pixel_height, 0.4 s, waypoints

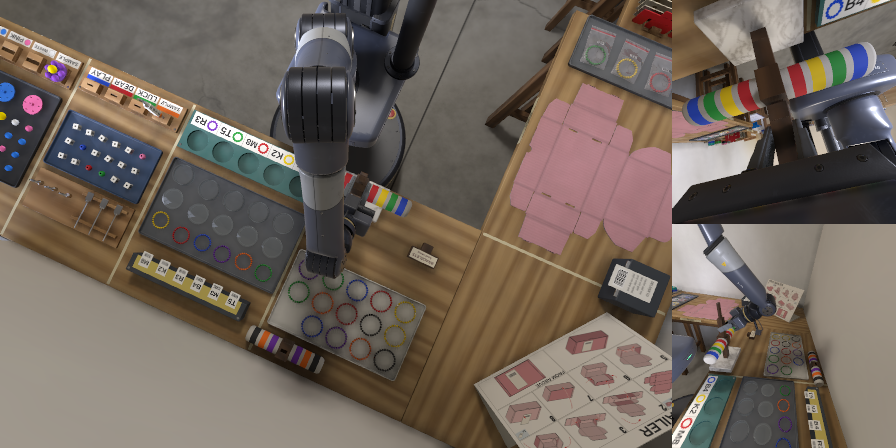R 50 908 154, 34 57 75, -91 -1 41, 27. Base. Camera 1108, -1 100 7, 100 1 0

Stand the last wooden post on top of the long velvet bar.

R359185197500500500473 B500500500
